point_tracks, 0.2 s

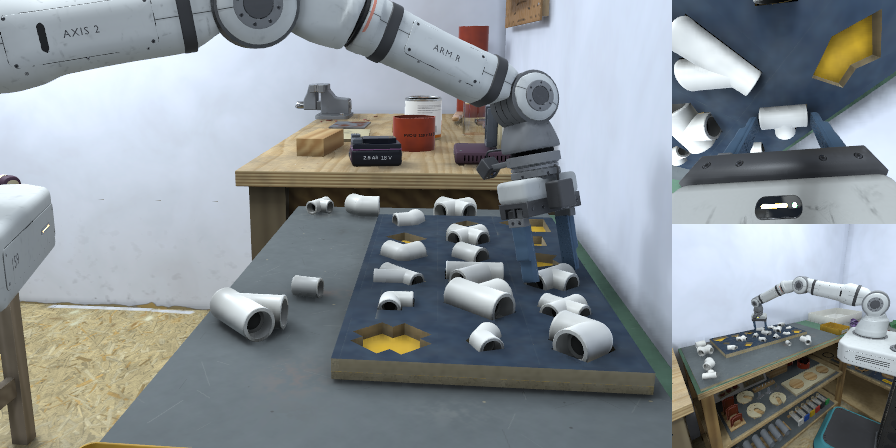R 285 57 966, 17 99 3, 79 -15 59, 75. Base. Camera 349, -1 -97 -24
0: (535.3, 176.9, 0.962)
1: (526.7, 272.9, 0.938)
2: (571.1, 259.4, 0.994)
base: (0.000, 0.000, 0.000)

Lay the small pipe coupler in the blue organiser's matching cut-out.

0: (535.5, 161.5, 0.957)
1: (527.0, 257.7, 0.934)
2: (571.5, 244.9, 0.989)
